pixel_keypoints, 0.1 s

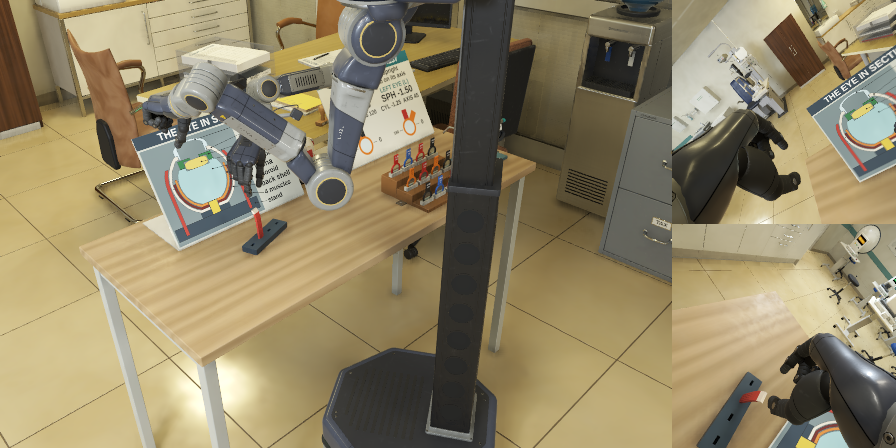R -201 -90 1542, 2 85 52, -37 49 -79, 20, tips 15 22 125, 15 72 126, 6 43 74, -10 40 66, -21 39 59. L -343 -186 1307, -23 65 72, 65 66 -39, 21, tips 15 -22 125, 16 -72 126, 6 -43 74, -10 -40 66, -21 -39 59. Base. Camera 891, -2 -85 -52

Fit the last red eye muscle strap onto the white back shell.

R416385498421443501416452506t500507499i500492499m500500498r500500499l500500499 L338296500342376499329356501t500501500i500500500m500500500r500500500l500500500 B500500500
